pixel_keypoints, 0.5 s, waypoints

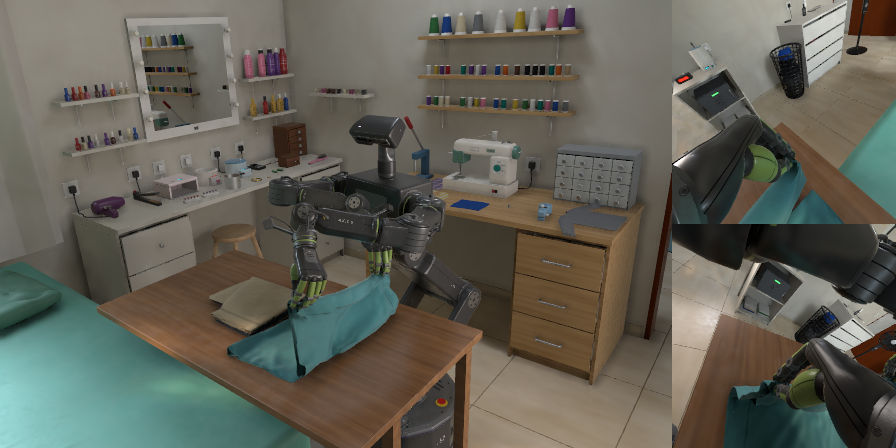R 148 143 1639, 11 97 22, 42 15 -89, 0, tips 14 36 125, 23 50 126, 6 52 126, -13 47 122, -27 49 109. L -99 195 1308, -26 95 17, -47 -27 84, 0, tips 13 -41 124, 23 -50 126, 3 -51 126, -12 -47 122, -28 -49 110. Base. Camera 1644, -5 -94 -34

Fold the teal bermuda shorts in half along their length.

R535518518537572516540574516t505530486i496483492m500489494r500499500l500501500 L461559527447623526450628526t506472487i496517492m502511494r500500500l500500500 B500500500
